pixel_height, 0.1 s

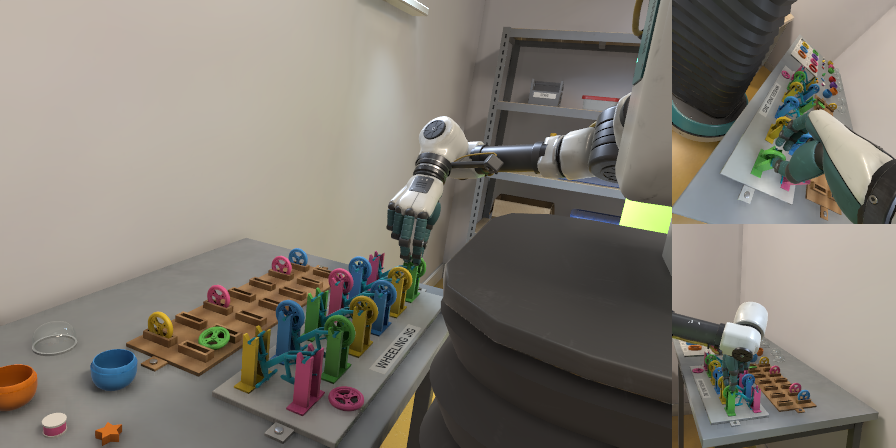R 167 269 839, -2 100 -3, -48 -4 -88, 17, tips 15 31 124, 24 63 125, 6 63 125, -10 41 65, -22 40 58. Base. Camera 359, 3 26 96, 100 -10 0

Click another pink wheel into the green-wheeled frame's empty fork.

R404239113503500504500t500500500i500500500m500500500r500499500l500500501 B500500500
